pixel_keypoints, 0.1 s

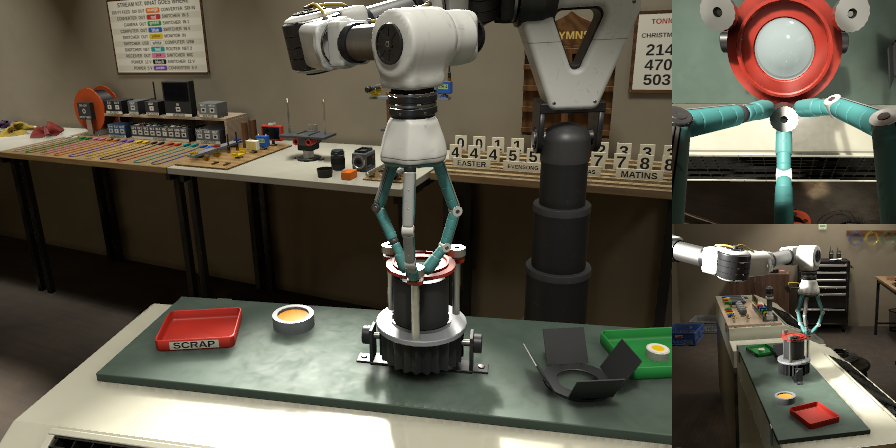R 105 58 838, 5 95 32, 72 19 -67, 19, tips 0 -16 199, 14 8 199, -14 8 199. Base. Camera 1364, -5 -95 -32

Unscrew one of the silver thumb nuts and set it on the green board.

R576434500569564486587563514t500510497i488491495m515493495 B500500500
